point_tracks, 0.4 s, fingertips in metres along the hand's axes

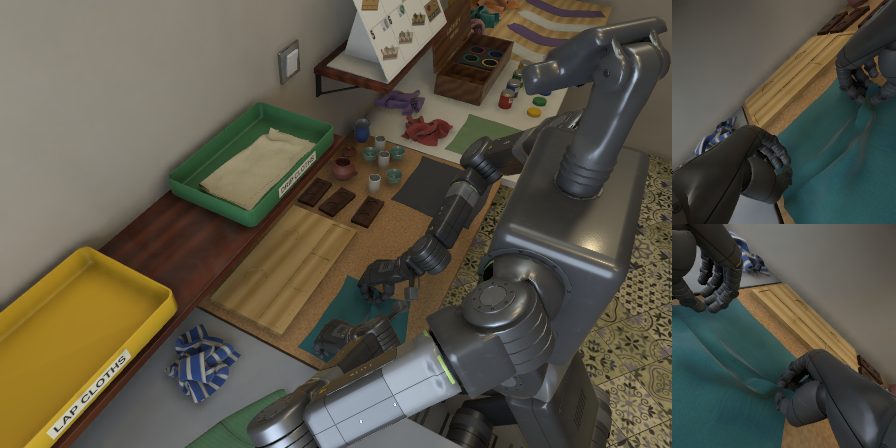R 101 191 1253, -3 71 71, -95 -24 20, 4, tips 16 42 121, 21 58 124, 4 63 124, -12 60 121, -28 61 109. L 12 289 1134, 0 67 74, 76 48 -43, 3, tips 17 -44 119, 21 -61 123, 4 -64 123, -12 -66 121, -28 -68 109. Base. Camera 1047, 0 -70 -72
0: (379.3, 267.8, 1.168)
1: (379.3, 299.6, 1.251)
2: (370.3, 297.0, 1.256)
3 thumb: (0.016, 0.042, 0.121)
4 index: (0.021, 0.058, 0.124)
5 middle: (0.004, 0.063, 0.124)
6 ring: (-0.012, 0.060, 0.121)
7 little: (-0.028, 0.061, 0.109)
10: (340.5, 322.1, 1.045)
11: (344.0, 352.3, 1.129)
12: (336.2, 346.2, 1.139)
13 thumb: (0.017, -0.044, 0.119)
14 index: (0.021, -0.061, 0.123)
15 middle: (0.004, -0.064, 0.123)
16 ring: (-0.012, -0.066, 0.121)
17 little: (-0.028, -0.068, 0.109)
base: (0.000, 0.000, 0.000)

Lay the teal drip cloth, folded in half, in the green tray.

0: (379.9, 268.6, 1.171)
1: (379.5, 300.1, 1.254)
2: (371.9, 298.0, 1.258)
3 thumb: (0.019, 0.066, 0.109)
4 index: (0.020, 0.045, 0.118)
5 middle: (0.005, 0.056, 0.122)
6 ring: (-0.012, 0.058, 0.121)
10: (341.0, 320.8, 1.041)
11: (349.2, 354.8, 1.120)
12: (331.4, 340.9, 1.142)
13 thumb: (0.015, -0.023, 0.125)
14 index: (0.021, -0.071, 0.126)
15 middle: (0.004, -0.071, 0.125)
16 ring: (-0.013, -0.071, 0.121)
17 little: (-0.028, -0.073, 0.109)
